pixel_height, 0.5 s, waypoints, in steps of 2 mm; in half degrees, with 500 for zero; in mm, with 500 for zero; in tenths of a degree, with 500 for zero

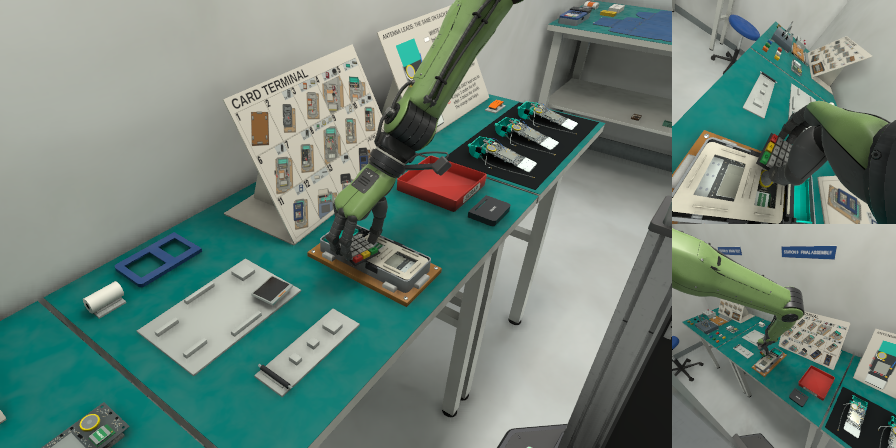R 41 555 737, -5 100 4, -78 -2 -63, 46, tips 16 17 124, 24 77 125, 7 77 125, -10 43 56. Base. Camera 1443, 0 57 82, 100 0 0

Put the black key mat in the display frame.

R400245445494474494486t500511499i499494500m500494499r500500500 B500500500
